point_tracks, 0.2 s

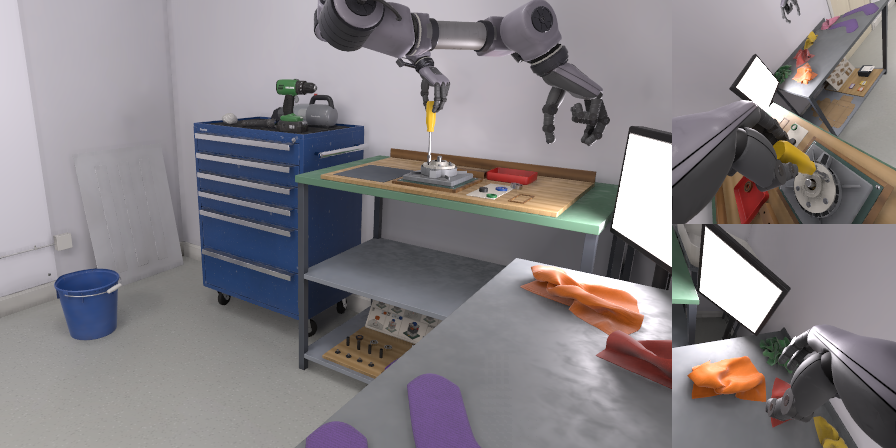R 442 -165 1006, -2 96 29, 100 2 -1, 53, tips 15 13 124, 24 81 125, 5 81 126, -11 40 66, -27 38 59. L 321 -387 1774, 1 96 27, -54 -22 81, 19, tips 16 -28 124, 22 -63 126, 5 -59 125, -12 -43 56, -28 -40 51. Base. Camera 1243, 1 -96 -29
0: (577.8, 69.8, 0.971)
1: (549.2, 135.4, 1.006)
2: (587.7, 136.1, 1.005)
3: (0.015, 0.013, 0.124)
4: (0.024, 0.081, 0.125)
5: (0.005, 0.081, 0.126)
6: (-0.011, 0.040, 0.066)
7: (-0.027, 0.038, 0.059)
10: (432.7, 69.8, 1.742)
11: (427.2, 106.9, 1.790)
12: (435.2, 107.5, 1.758)
13: (0.016, -0.028, 0.124)
14: (0.022, -0.063, 0.126)
15: (0.005, -0.059, 0.125)
16: (-0.012, -0.043, 0.056)
17: (-0.028, -0.040, 0.051)
base: (0.000, 0.000, 0.000)

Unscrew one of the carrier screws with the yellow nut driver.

0: (577.7, 69.6, 0.970)
1: (549.0, 135.3, 1.005)
2: (587.8, 136.0, 1.004)
3: (0.015, 0.012, 0.124)
10: (431.5, 71.1, 1.741)
11: (427.2, 108.4, 1.780)
12: (434.2, 108.5, 1.769)
13: (0.020, -0.065, 0.108)
14: (0.020, -0.037, 0.114)
15: (0.005, -0.045, 0.118)
16: (-0.012, -0.042, 0.056)
17: (-0.027, -0.040, 0.051)
